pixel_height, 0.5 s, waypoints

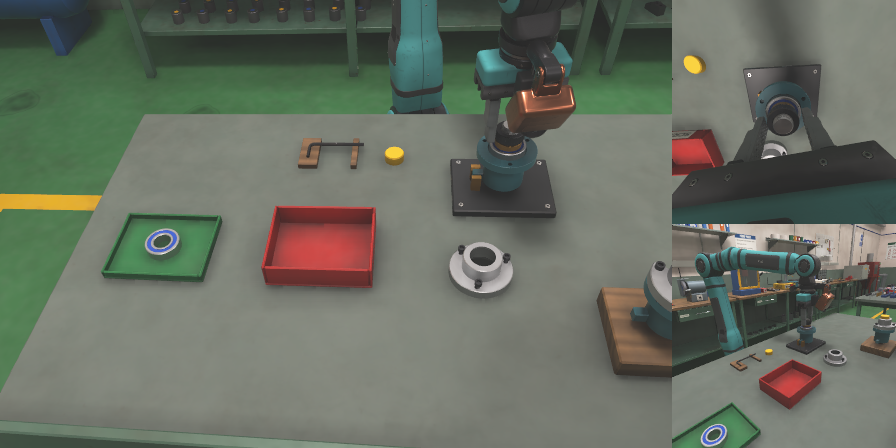R 210 543 677, 0 100 1, 100 0 8, 49. Camera 662, -5 73 68, 100 7 0

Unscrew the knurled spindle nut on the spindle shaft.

R511129119500643501500
